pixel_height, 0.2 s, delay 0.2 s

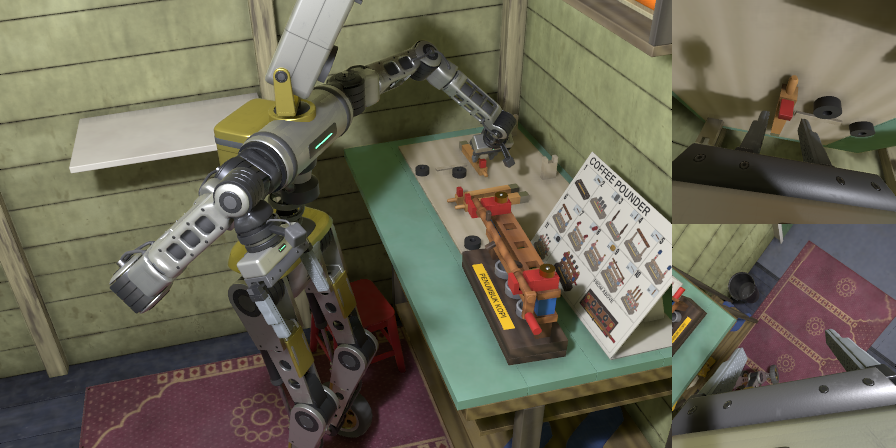R -106 740 858, 37 91 -20, -48 0 -88, 110. L 366 1093 1907, -12 80 59, -98 0 -20, 42. Base. Camera 1162, -4 57 82, 100 7 0

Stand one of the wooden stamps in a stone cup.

R301305422500500500500 L482166033500500500500 B500500500
